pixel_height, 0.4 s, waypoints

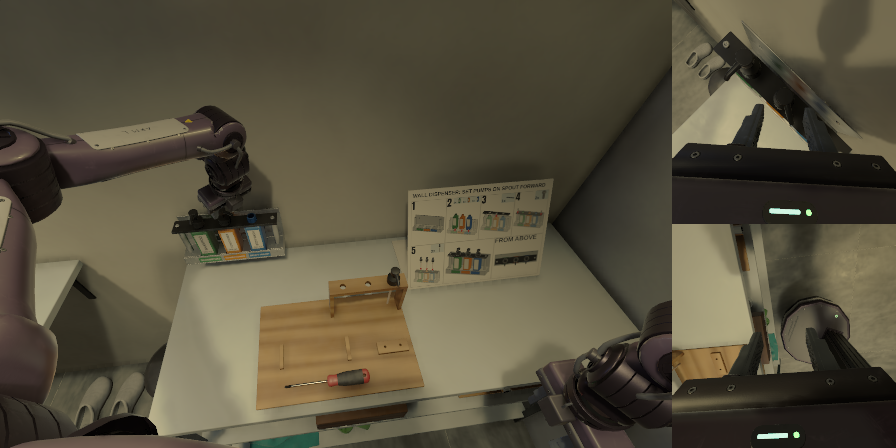R 341 579 103, 5 100 1, 11 1 -99, 50. L -285 543 558, -35 88 32, 69 1 73, 46. Base. Head 16 47. Camera 810, 0 73 68, 100 0 0

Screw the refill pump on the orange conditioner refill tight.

R547420231500500500500 L224215220500460500481 B500500500
